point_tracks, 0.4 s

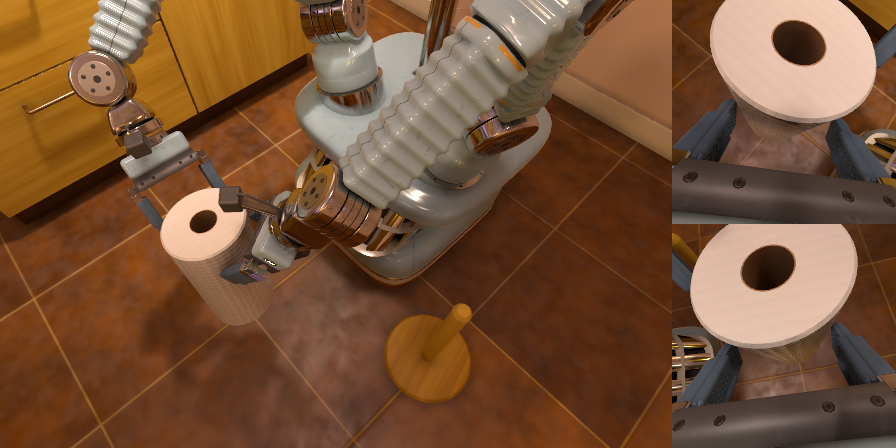R -222 -15 632, 43 82 38, -77 55 -32, 94. L -135 33 602, -62 23 75, 29 -82 49, 94. Camera 1018, 0 -52 -85
0: (149.3, 146.3, 0.587)
1: (226.0, 194.7, 0.651)
2: (162.6, 233.9, 0.614)
10: (287.7, 226.9, 0.512)
11: (259.9, 214.0, 0.630)
12: (229.7, 278.2, 0.574)

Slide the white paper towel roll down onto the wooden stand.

0: (180.4, 141.6, 0.528)
1: (263.9, 190.2, 0.594)
2: (200.9, 238.1, 0.554)
10: (343.5, 216.5, 0.461)
11: (298.4, 206.3, 0.577)
12: (274.9, 277.8, 0.520)
